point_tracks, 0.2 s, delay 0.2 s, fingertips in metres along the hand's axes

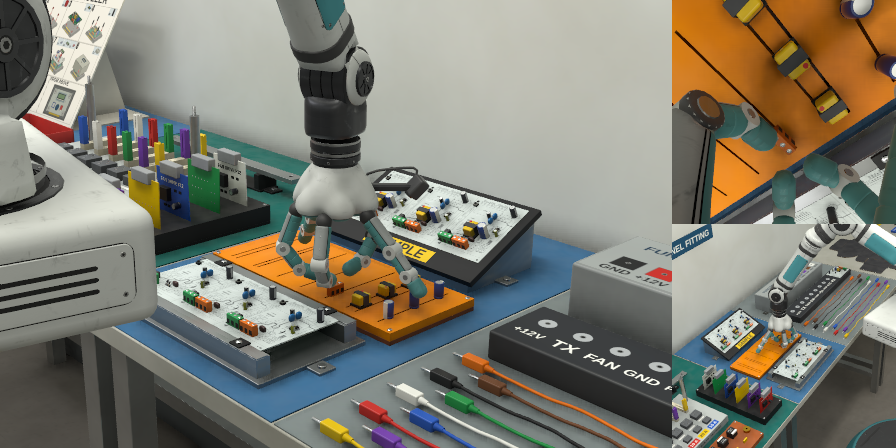R -1 67 1215, -1 94 33, -79 20 -58, 29, tips 0 -22 133, 113 -36 129, 13 18 133, -13 18 133, -113 -37 129. Base. Camera 488, 1 -94 -33
0: (334.4, 184.2, 1.176)
1: (349.2, 273.1, 1.230)
2: (318.0, 282.1, 1.201)
3 thumb: (0.000, -0.022, 0.133)
4 index: (0.113, -0.036, 0.129)
5 middle: (0.013, 0.018, 0.133)
6 ring: (-0.013, 0.018, 0.133)
7 little: (-0.113, -0.037, 0.129)
base: (0.000, 0.000, 0.000)

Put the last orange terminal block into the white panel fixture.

0: (334.7, 192.7, 1.180)
1: (348.7, 281.1, 1.233)
2: (319.3, 289.8, 1.207)
3 thumb: (0.000, -0.021, 0.133)
4 index: (0.113, -0.036, 0.128)
5 middle: (0.012, 0.017, 0.132)
6 ring: (-0.012, 0.017, 0.133)
7 little: (-0.112, -0.036, 0.129)
